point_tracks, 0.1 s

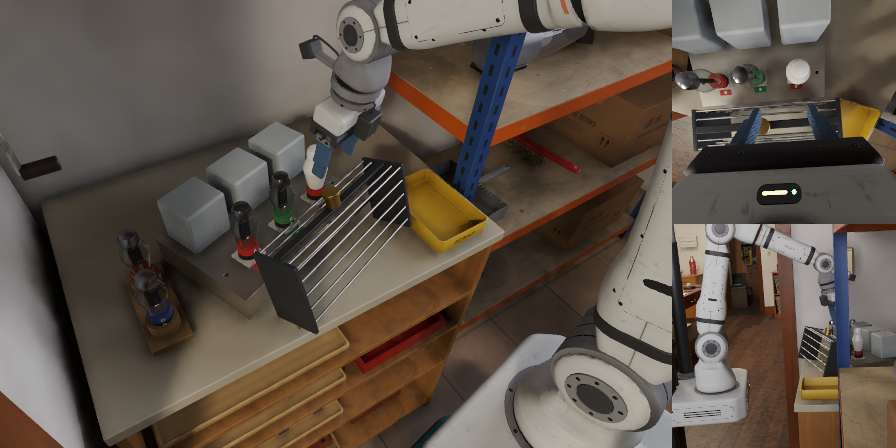R -3 -105 734, -21 58 78, 59 -56 58, 66. Camera 649, 3 -70 -72
0: (351.5, 95.9, 0.640)
1: (316.5, 170.1, 0.709)
2: (348.9, 143.9, 0.759)

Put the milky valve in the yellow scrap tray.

0: (349.1, 93.7, 0.674)
1: (310.1, 160.1, 0.746)
2: (341.4, 135.8, 0.795)
